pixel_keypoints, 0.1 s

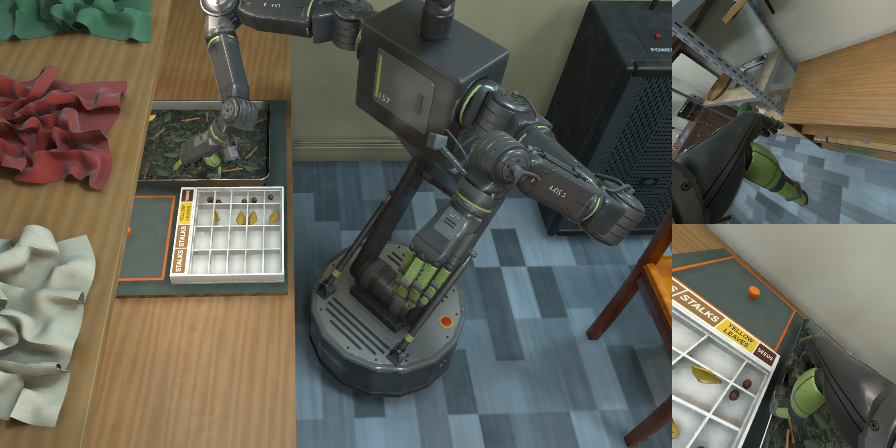R -332 -109 1602, -7 64 76, -99 2 -11, 18, tips 17 24 107, 17 70 108, 6 44 74, -10 40 66, -22 39 60. L 142 75 1050, -4 64 77, 72 -51 47, 96, tips 15 12 123, 21 -106 124, 4 -106 125, -13 -107 122, -28 -104 102. Base. Camera 1231, 5 -64 -77

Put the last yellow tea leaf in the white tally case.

R348357519360412517348410519t499501499i500500500m500500500r500500500l500500500 L599497500611540500563599500 B500500500
